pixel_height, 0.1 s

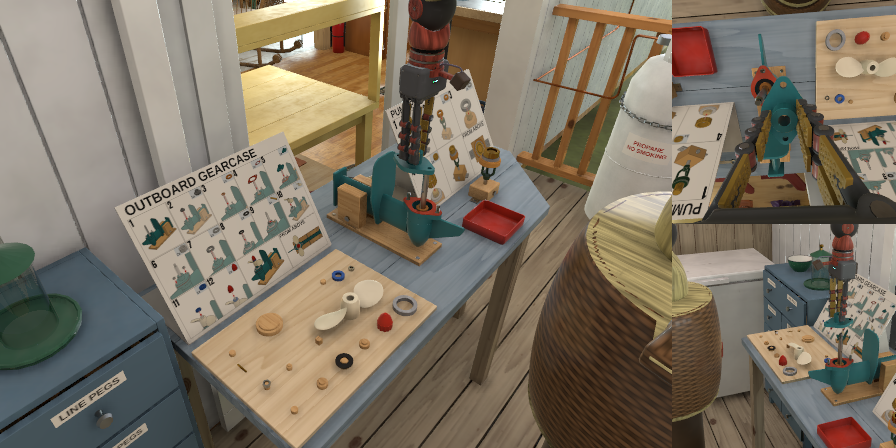R 165 473 900, -1 100 -1, -69 -1 -73, 32. Base. Camera 764, 0 60 80, 100 0 0

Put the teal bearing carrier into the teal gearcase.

R427143291501498499495 B500500500
